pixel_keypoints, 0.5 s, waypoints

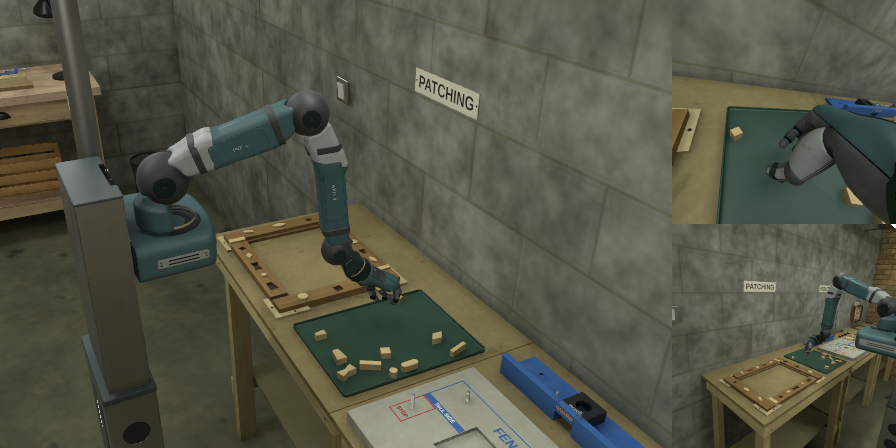R 129 201 1815, 7 67 74, 98 9 -17, 17, tips 15 25 125, 15 69 126, 6 43 74. Base. Camera 1073, 0 -89 -46

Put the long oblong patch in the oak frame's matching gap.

R542630422554657431563663425t500500500i500500500m500500500 B500500500
